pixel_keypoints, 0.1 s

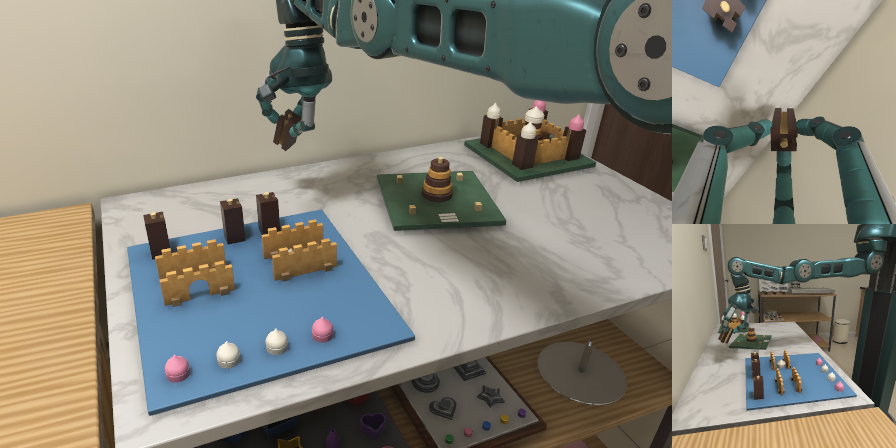R -80 -183 970, -23 54 81, -42 -80 42, 29, tips 0 -24 152, 21 12 152, -18 10 152. Base. Camera 514, 0 -85 -52

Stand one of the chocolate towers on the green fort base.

R488256513483348514468332501t500509497i491492495m506495497 B500500500
